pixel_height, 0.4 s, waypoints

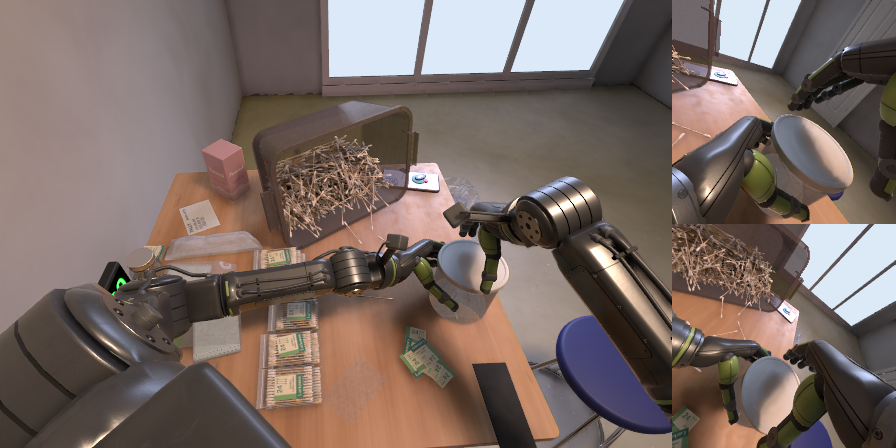R 236 466 395, 0 100 0, 5 0 100, 96, tips 15 -26 114, 21 101 125, 4 102 125, -13 101 121, -28 98 106. L 228 542 402, 86 43 -28, -31 0 -95, 96, tips 15 18 119, 22 -106 124, 4 -101 125, -12 -98 121, -28 -98 106. Camera 602, 0 71 71, 100 0 0

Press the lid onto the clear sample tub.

R473253135t500501501i500494500m499495500r500492500l500495502 L456277060500500500495t500493502i499510503m500502500r500500500l500500500
